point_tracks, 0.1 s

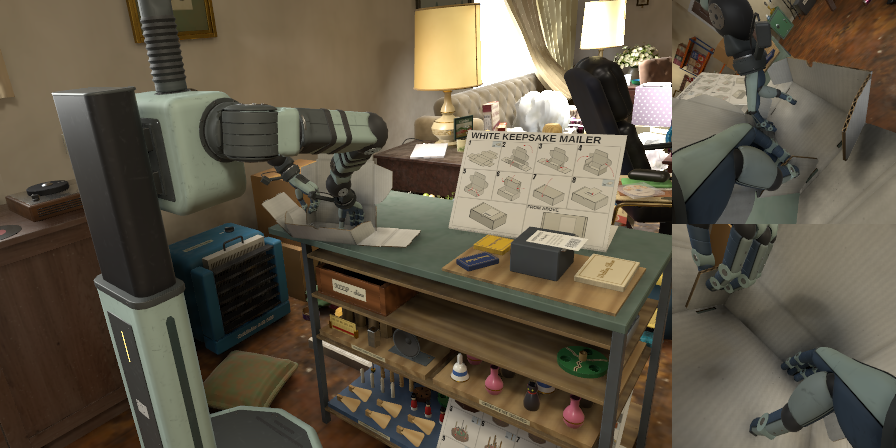R 36 12 1535, -3 91 42, 46 -36 81, 70, tips 12 -1 105, 18 81 106, 4 83 105, -11 82 102. L -86 -43 1597, 11 90 42, -90 -8 43, 0, tips 11 -34 104, 14 -43 104, 2 -43 104, -11 -43 102. Base. Camera 1283, -9 -93 -35
0: (348.3, 190.3, 1.484)
1: (340.0, 232.6, 1.499)
2: (353.2, 221.6, 1.572)
3: (0.012, -0.001, 0.105)
4: (0.018, 0.081, 0.106)
5: (0.004, 0.083, 0.105)
6: (-0.011, 0.082, 0.102)
10: (302.7, 173.8, 1.547)
11: (305.2, 209.2, 1.601)
12: (310.7, 209.7, 1.593)
13: (0.011, -0.034, 0.104)
14: (0.014, -0.043, 0.104)
15: (0.002, -0.043, 0.104)
16: (-0.011, -0.043, 0.102)
base: (0.000, 0.000, 0.000)

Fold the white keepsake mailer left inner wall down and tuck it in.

0: (348.6, 189.5, 1.480)
1: (339.6, 232.3, 1.490)
2: (353.5, 221.4, 1.568)
3: (0.012, -0.005, 0.104)
4: (0.018, 0.085, 0.105)
5: (0.003, 0.086, 0.105)
6: (-0.011, 0.085, 0.101)
10: (302.8, 175.1, 1.550)
11: (304.9, 210.6, 1.603)
12: (310.5, 211.1, 1.595)
13: (0.016, -0.059, 0.091)
14: (0.017, -0.028, 0.097)
15: (0.004, -0.036, 0.101)
16: (-0.010, -0.038, 0.100)
